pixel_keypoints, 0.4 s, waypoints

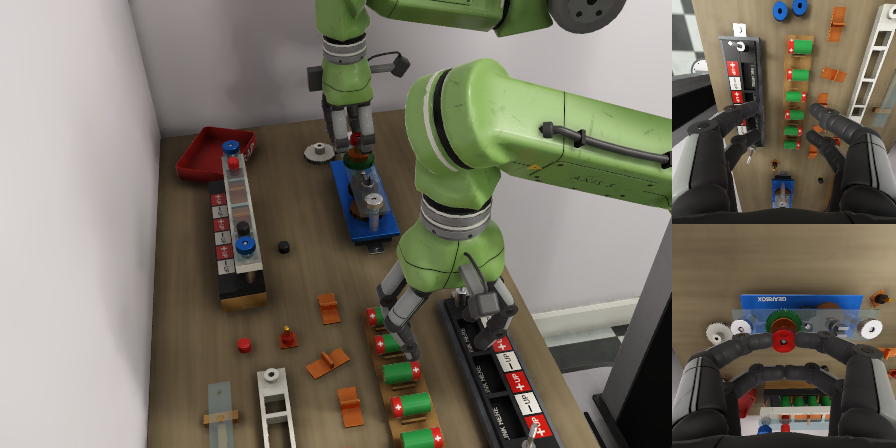R 18 -118 1012, 4 75 66, 20 64 -74, 18, tips 18 -17 130, 18 17 130, -18 7 124, -18 -7 124. L 108 107 681, 4 75 66, -98 14 -11, 56, tips 18 36 147, 18 -36 147, -18 -36 147, -18 36 147. Base. Camera 683, -3 -75 -66

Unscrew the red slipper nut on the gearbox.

R517281489511386479525390500t500510495i500485493m500496500r500504499 L614527500567666500642646501t500501500i500499500m500499500r500501500 B500500500
